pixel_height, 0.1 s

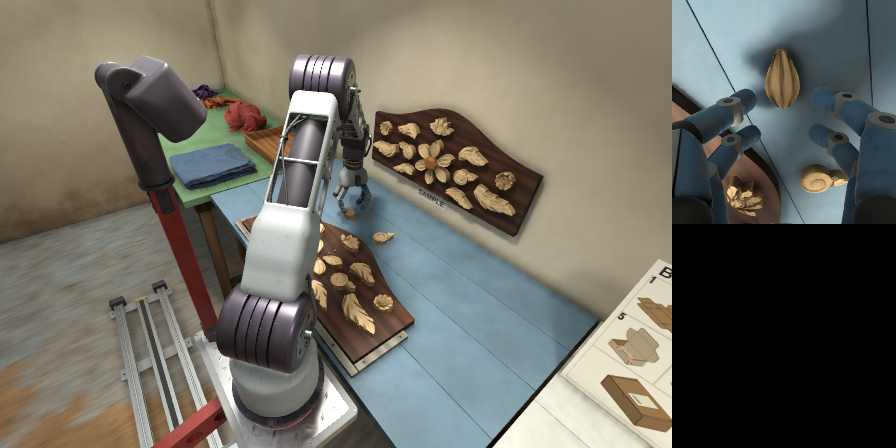R 63 611 918, 0 100 0, 95 0 31, 45, tips 18 -30 147, 18 31 146, -18 31 147, -18 -30 147. Base. Camera 669, 1 60 80, 100 -1 0

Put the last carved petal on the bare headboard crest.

R351207046500500500499t500500500i500500500m500501500r500500500 B500500500
